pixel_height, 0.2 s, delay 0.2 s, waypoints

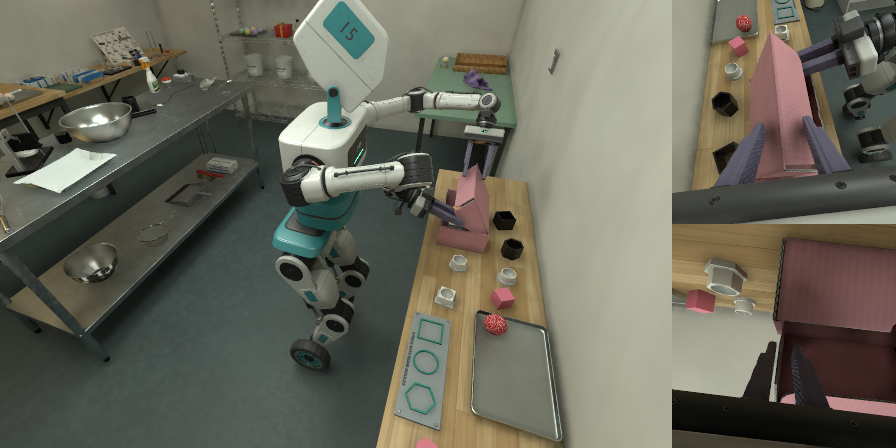R 404 732 865, 87 34 -35, 38 -3 92, 22. L 481 651 1019, -22 76 -61, -94 0 34, 54. Base. Camera 852, -2 65 76, 100 3 0

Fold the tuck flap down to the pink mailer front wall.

R451218119500500501500 L474174199500499499499 B500500500
